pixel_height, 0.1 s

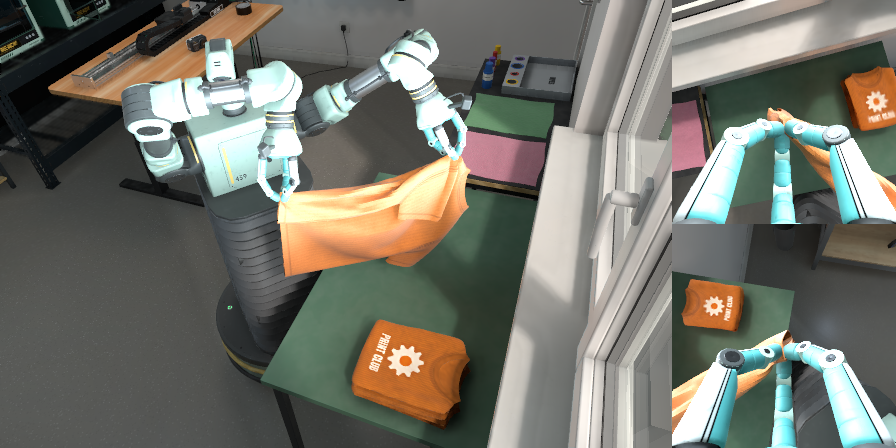R -181 696 847, -9 90 -43, -73 23 64, 2, tips 0 -10 144, 8 3 144, -8 4 144. L 216 695 960, 42 87 -24, -17 -19 -97, 0, tips 0 9 144, 6 -5 144, -4 -5 143. Base. Camera 1094, -6 68 73, 100 9 0

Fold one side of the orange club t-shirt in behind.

R270196417496494499506t500516490i479489484m520488484 L444147418496494499510t500484490i480513484m518513485 B500500500
